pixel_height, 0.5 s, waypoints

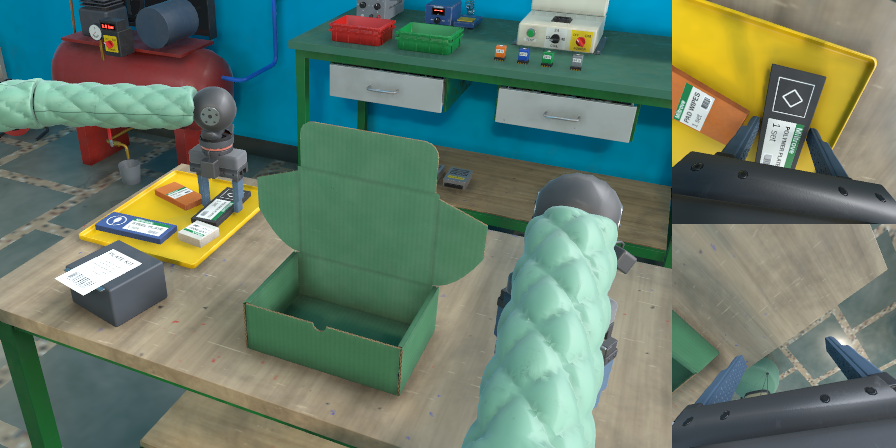R 248 551 626, 0 100 0, 65 0 -76, 110. L -237 688 1307, 0 100 0, 93 0 -36, 66. Base. Camera 707, 0 49 87, 100 -1 0

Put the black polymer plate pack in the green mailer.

R544371156500500500500 L221203016500500500490 B500500500
